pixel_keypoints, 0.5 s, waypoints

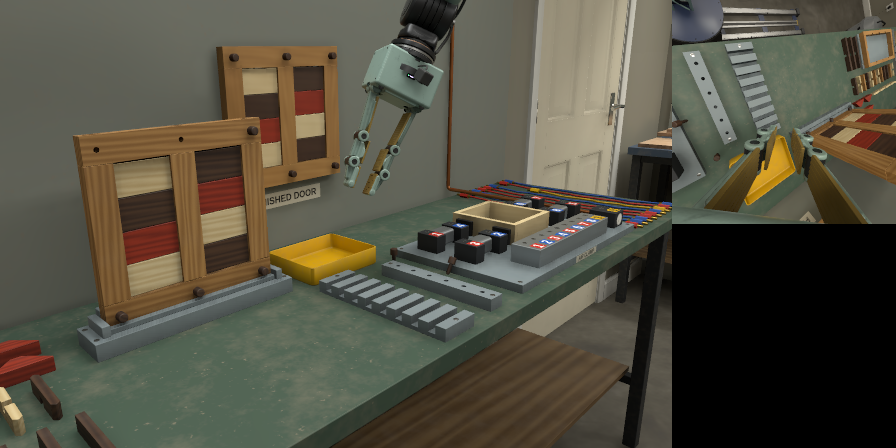R 50 -85 1052, -37 93 0, -88 -35 -33, 30. Base. Camera 412, -3 -96 -28

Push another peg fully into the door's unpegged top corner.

R552392635561469588537464600 B500500500
